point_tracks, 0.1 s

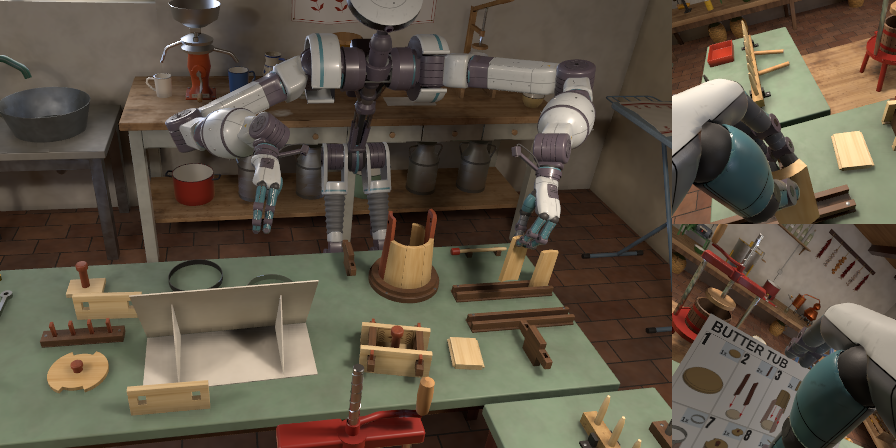R -176 -6 1503, -11 98 15, 3 15 -99, 119, tips 21 -14 152, 30 130 154, 6 130 155. L 493 38 1588, -39 80 45, -23 -56 79, 7, tips 21 -43 152, 33 -72 154, 9 -70 154. Base. Camera 1121, 5 -84 -54
0: (269.4, 173.0, 1.485)
1: (267.2, 216.7, 1.572)
2: (262.4, 225.0, 1.434)
3: (0.021, -0.014, 0.152)
4: (0.030, 0.130, 0.154)
5: (0.006, 0.130, 0.155)
10: (546.2, 200.2, 1.534)
11: (518.8, 234.3, 1.599)
12: (523.8, 240.3, 1.577)
13: (0.021, -0.043, 0.152)
14: (0.033, -0.072, 0.154)
15: (0.009, -0.070, 0.154)
base: (0.000, 0.000, 0.000)

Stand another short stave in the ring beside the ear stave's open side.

0: (269.4, 172.9, 1.486)
1: (267.1, 216.6, 1.572)
2: (262.3, 224.8, 1.435)
10: (531.1, 181.7, 1.531)
11: (505.1, 217.9, 1.591)
12: (509.0, 222.1, 1.576)
13: (0.024, -0.064, 0.145)
14: (0.032, -0.062, 0.150)
15: (0.008, -0.060, 0.150)
